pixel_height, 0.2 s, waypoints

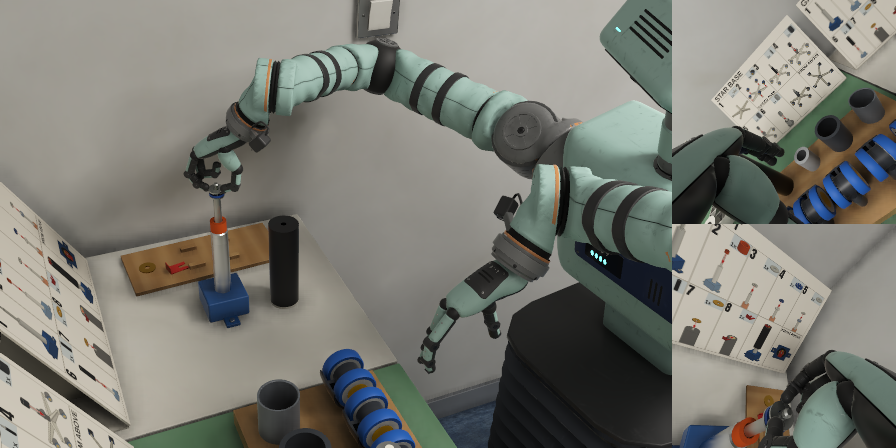R -170 640 1023, 1 100 -6, -98 2 21, 9, tips 14 23 91, 15 53 92, 5 37 57. L 162 617 666, 0 100 0, 87 0 50, 81, tips 13 10 103, 18 -89 104, 3 -89 105. Base. Camera 873, 2 56 83, 100 -3 0

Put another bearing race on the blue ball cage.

R214192232500500500491t501505497i501495498m500500499 L460344255
